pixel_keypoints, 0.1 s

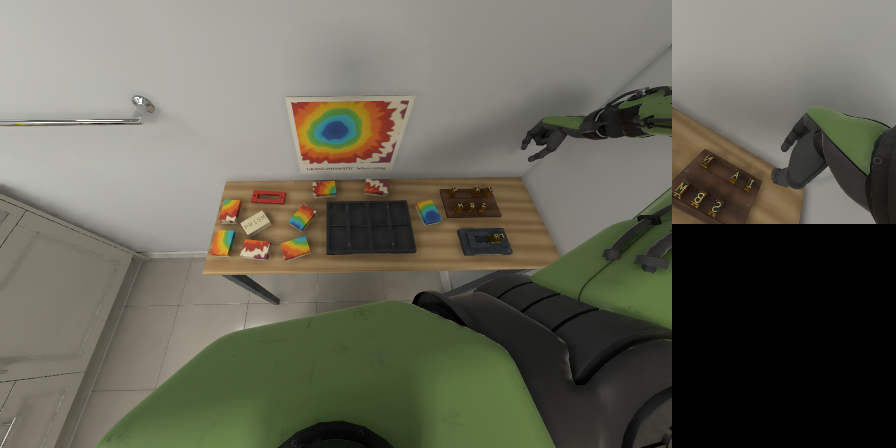R 551 -207 638, -8 48 88, -4 -88 47, 17, tips 15 24 124, 15 70 126, 6 43 74, -10 40 66. Base. Head -11 63. Camera 694, 0 -46 -89

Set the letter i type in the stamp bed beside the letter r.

R728341522691405516684388521t500501500i500499500m500500500r500500500
